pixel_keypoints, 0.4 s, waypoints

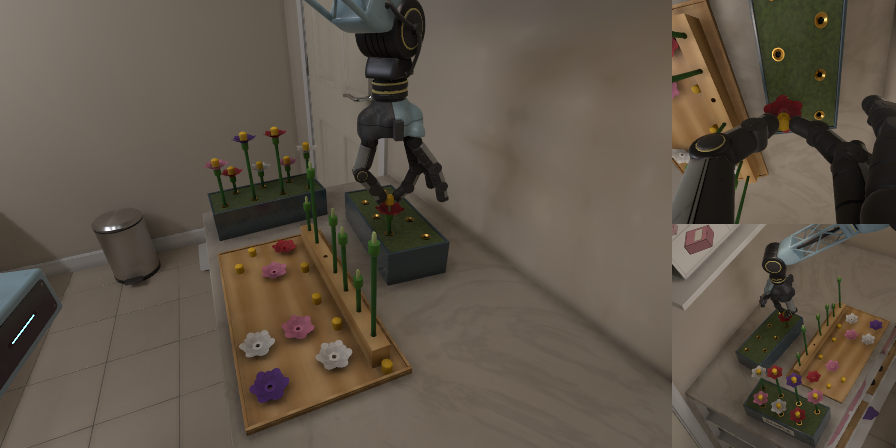R 104 -63 697, 7 86 51, 99 -12 6, 10, tips 0 -18 175, 30 95 176, 0 16 177, -30 94 176. Camera 479, -5 -86 -51

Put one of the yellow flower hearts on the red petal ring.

R552367507548458507557456506t500501499i500500500m500498500r500500500
